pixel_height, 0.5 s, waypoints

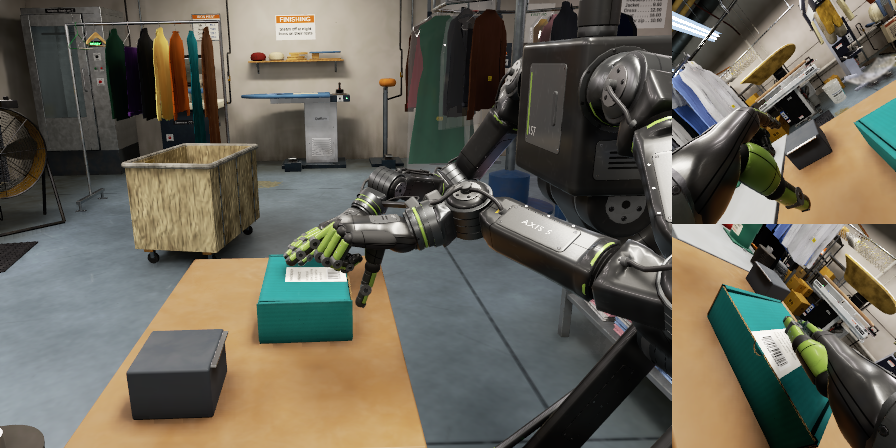R -13 401 1026, -24 96 -17, -74 -29 -60, 29, tips 55 104 74, 27 144 97, 4 153 102, -18 144 97, -40 123 85. L -18 296 737, -57 82 -1, 82 57 3, 72, tips 15 12 123, 15 -106 124, 7 -44 74, -10 -40 66, -21 -40 59. Base. Camera 458, -1 28 96, 100 2 0

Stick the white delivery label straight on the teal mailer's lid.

R338295013496514500499t501500500i499500500m500500500r499500500l500500499 L327280162500500501501t500500500i500500500m500500500r500500500l500500500 B500500500
